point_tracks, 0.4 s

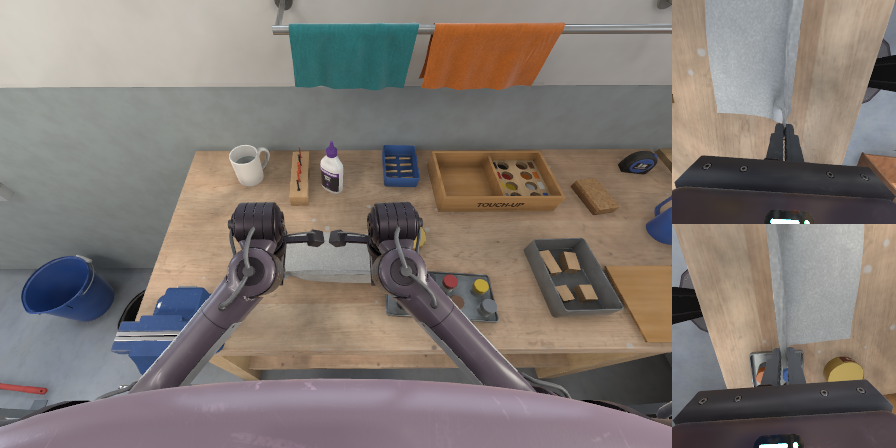R 88 104 655, 0 50 87, 0 -87 50, 9. L -122 103 655, 0 50 87, 0 87 -50, 2. Base. Head 0 56. Camera 689, 0 -56 -83
0: (383.7, 247.1, 0.550)
1: (376.3, 277.2, 0.647)
2: (375.4, 264.7, 0.662)
10: (268.2, 247.0, 0.551)
11: (278.2, 275.7, 0.649)
12: (279.1, 266.0, 0.660)
base: (0.000, 0.000, 0.000)
head: (-0.001, 0.978)

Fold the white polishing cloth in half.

0: (382.6, 225.9, 0.577)
1: (375.6, 257.6, 0.674)
2: (374.9, 249.2, 0.685)
10: (271.1, 225.4, 0.578)
11: (280.1, 257.2, 0.675)
12: (281.0, 248.9, 0.686)
